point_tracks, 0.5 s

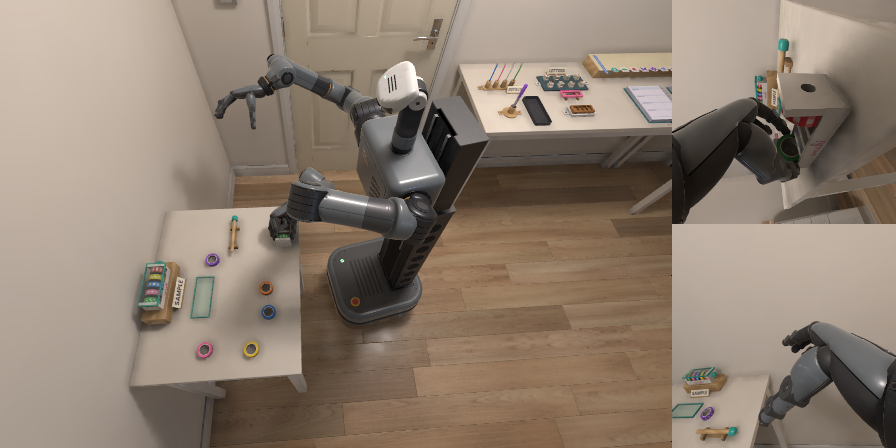R -332 -347 1144, -30 94 14, -95 -29 -11, 96, tips 17 -13 122, 29 106 124, 6 107 125, -18 107 121. L -187 43 1209, 3 99 17, 97 -7 24, 29, tips 16 -15 123, 26 -75 125, 6 -45 63, -14 -43 56. Base. Camera 1105, 3 -51 -86
0: (244.8, 82.7, 1.128)
1: (252.2, 124.4, 1.150)
2: (218.0, 113.1, 1.138)
3: (0.017, -0.013, 0.122)
4: (0.029, 0.106, 0.124)
5: (0.006, 0.107, 0.125)
6: (-0.018, 0.107, 0.121)
10: (280.0, 201.2, 1.189)
11: (288.7, 234.7, 1.215)
12: (274.8, 235.8, 1.203)
13: (0.016, -0.015, 0.123)
14: (0.026, -0.075, 0.125)
15: (0.006, -0.045, 0.063)
16: (-0.014, -0.043, 0.056)
base: (0.000, 0.000, 0.000)

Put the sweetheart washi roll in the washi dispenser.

0: (244.8, 82.8, 1.128)
1: (252.2, 124.4, 1.150)
2: (218.0, 113.2, 1.138)
10: (279.7, 199.3, 1.176)
11: (289.6, 232.9, 1.206)
12: (273.1, 234.2, 1.191)
13: (0.017, -0.009, 0.123)
14: (0.027, -0.082, 0.125)
15: (0.006, -0.044, 0.074)
16: (-0.013, -0.041, 0.065)
